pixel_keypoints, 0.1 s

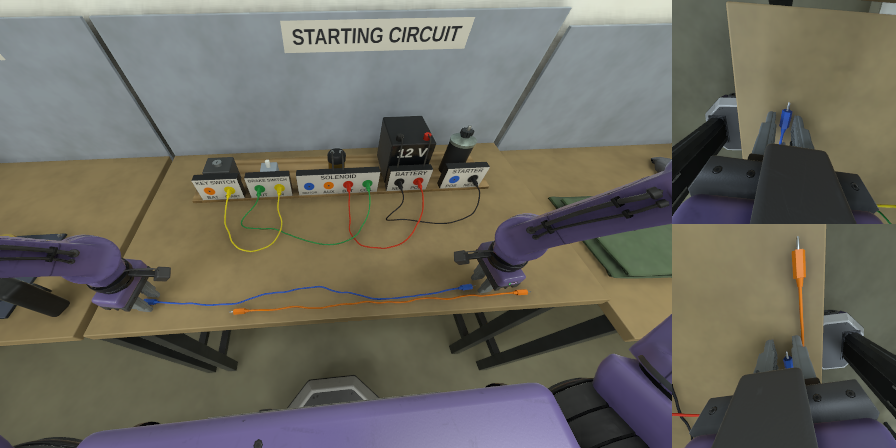R 363 146 620, 10 59 80, 15 79 -60, 24. L -448 183 593, -10 60 80, 6 -80 60, 24. Base. Head -5 53. Camera 1487, 0 -60 -80

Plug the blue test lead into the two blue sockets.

R660554508636576507645600507 L284583509319600508310627508 B500500500 E500500
